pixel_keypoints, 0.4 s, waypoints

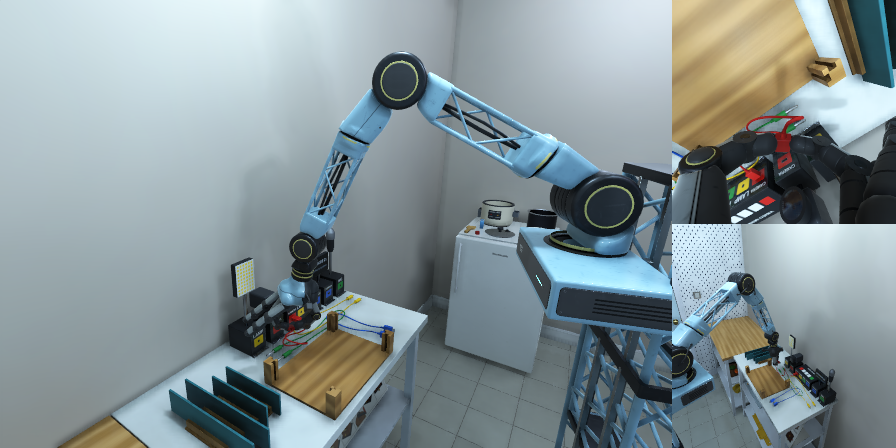R -134 308 1078, -21 92 34, -93 -8 -37, 14, tips 0 -20 157, 30 126 156, 0 17 159, -30 125 157. Camera 710, 1 -96 -28

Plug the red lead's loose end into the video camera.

R458601526450646530444649529t500520488i500500500m500468478r500501499
